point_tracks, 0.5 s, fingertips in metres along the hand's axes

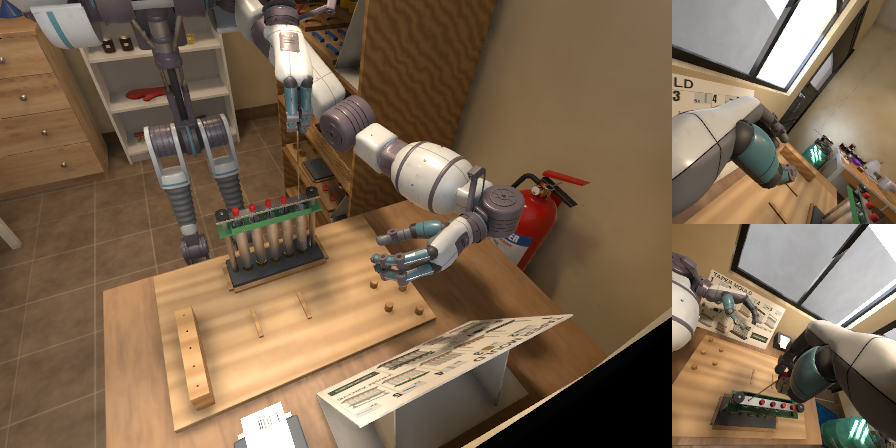R -79 -209 737, -7 74 67, 15 67 -72, 3, tips 21 46 152, 33 70 154, 9 68 154. L 93 52 705, -94 11 33, 20 -59 78, 42, tips 22 -27 153, 30 -89 155, 6 -89 154. Base. Camera 807, 4 -71 -71
0: (295.6, 58.3, 0.656)
1: (295.5, 117.3, 0.745)
2: (296.3, 122.6, 0.728)
3 thumb: (0.021, 0.046, 0.152)
4 index: (0.033, 0.070, 0.154)
5 middle: (0.009, 0.068, 0.154)
10: (447.1, 243.8, 0.665)
11: (384.4, 239.6, 0.729)
12: (381.2, 260.4, 0.681)
13 thumb: (0.022, -0.027, 0.153)
14 index: (0.030, -0.089, 0.155)
15 middle: (0.006, -0.089, 0.154)
base: (0.000, 0.000, 0.000)

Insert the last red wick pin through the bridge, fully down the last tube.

0: (296.1, 83.0, 0.688)
1: (296.1, 137.1, 0.776)
2: (296.8, 141.9, 0.761)
3 thumb: (0.021, 0.050, 0.152)
4 index: (0.033, 0.067, 0.153)
5 middle: (0.008, 0.066, 0.154)
10: (447.2, 243.7, 0.666)
11: (384.5, 239.6, 0.730)
12: (381.3, 260.4, 0.681)
13 thumb: (0.022, -0.026, 0.153)
15 middle: (0.006, -0.090, 0.155)
